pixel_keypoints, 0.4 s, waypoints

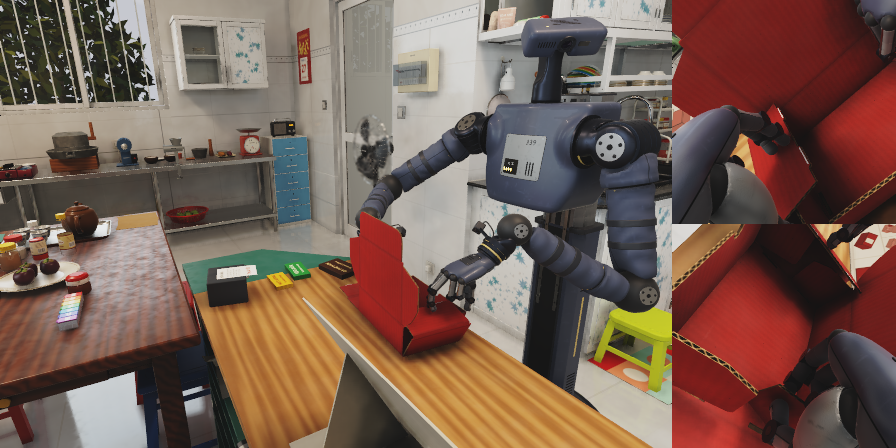R 113 203 1122, -13 97 22, 32 25 -91, 0, tips 22 38 107, 19 52 109, 6 46 61, -10 43 56, -22 42 50. L 264 187 954, -15 96 25, 96 8 27, 77, tips 15 -1 125, 24 -93 125, 7 -93 125, -10 -40 66, -21 -39 59. Base. Camera 1299, -3 -96 -29

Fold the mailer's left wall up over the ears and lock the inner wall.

R546551501539611502542616502t501522484i505480484m500499501r500499500l500500501 L624555513623629508595625504t501491501i500504501m500504500r500500497l500500498 B500500500
